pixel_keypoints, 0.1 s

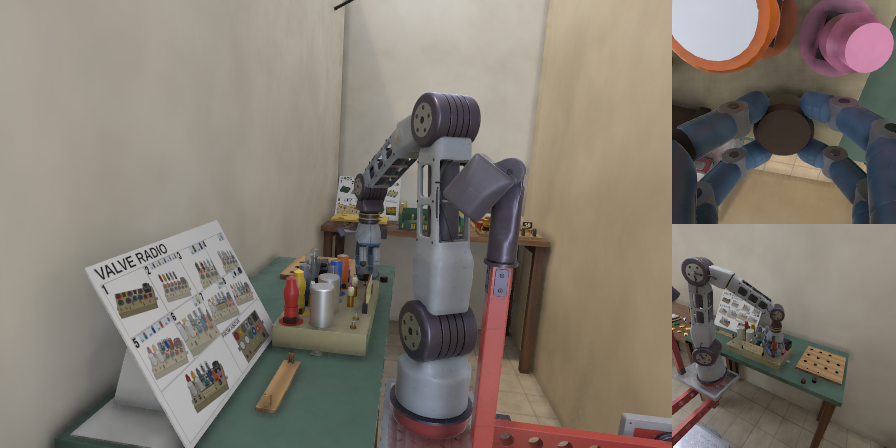R 87 143 1251, -4 98 18, -9 -18 98, 19, tips 20 -17 145, 18 18 145, -18 17 145, -18 -17 145. Base. Camera 426, 4 -98 -18

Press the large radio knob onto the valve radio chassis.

R531514501529576507528573495t497522489i503467482m503469483r503531483 B500500500
